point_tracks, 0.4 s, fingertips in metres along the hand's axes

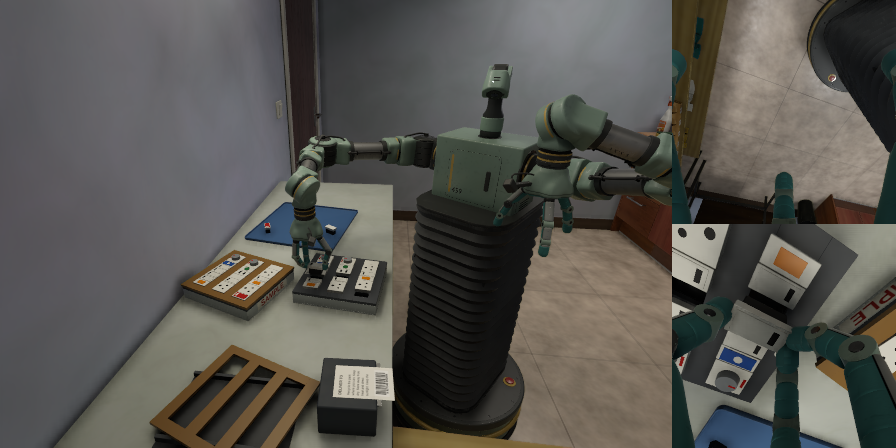R -80 116 1085, 4 91 41, -96 -8 26, 28, tips 0 -49 148, 6 6 144, -6 7 145. L 433 17 800, 1 90 43, -70 -30 65, 142, tips 0 82 147, 71 -41 147, -71 -41 147. Base. Camera 658, -1 -90 -43
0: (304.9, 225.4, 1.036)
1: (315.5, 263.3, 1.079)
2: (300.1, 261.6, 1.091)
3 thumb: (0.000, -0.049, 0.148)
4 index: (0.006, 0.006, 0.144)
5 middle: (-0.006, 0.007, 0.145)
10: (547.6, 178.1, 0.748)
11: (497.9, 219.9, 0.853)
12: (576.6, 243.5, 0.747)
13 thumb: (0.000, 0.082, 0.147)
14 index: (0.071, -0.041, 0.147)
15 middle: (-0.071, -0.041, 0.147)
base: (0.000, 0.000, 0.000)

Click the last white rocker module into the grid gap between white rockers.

0: (304.5, 225.3, 1.037)
1: (312.7, 262.9, 1.082)
2: (302.1, 261.7, 1.091)
3 thumb: (0.000, -0.026, 0.144)
4 index: (-0.006, -0.004, 0.135)
5 middle: (0.006, -0.004, 0.136)
10: (547.5, 178.0, 0.748)
11: (497.8, 219.9, 0.853)
12: (576.5, 243.4, 0.747)
